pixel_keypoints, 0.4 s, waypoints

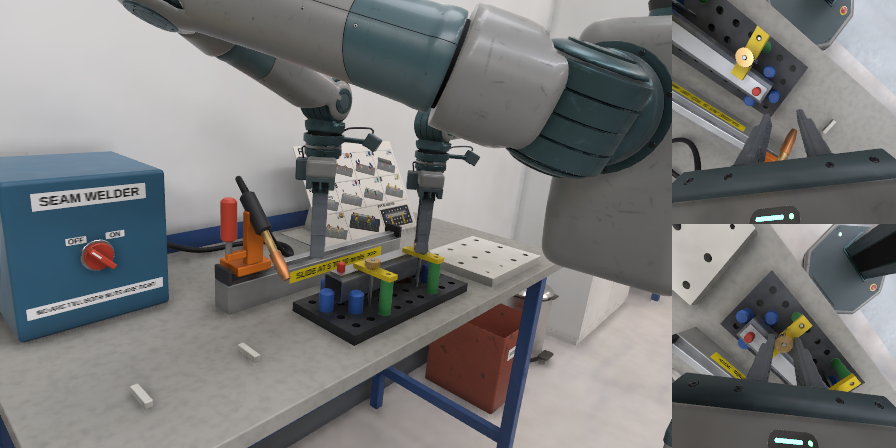R 185 45 1041, -6 96 28, -10 28 -96, 30. L -33 40 870, -6 96 28, -1 28 -96, 44. Base. Camera 444, 6 -96 -28

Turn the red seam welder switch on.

R590449499588529481580530518 L485435500 B500500500
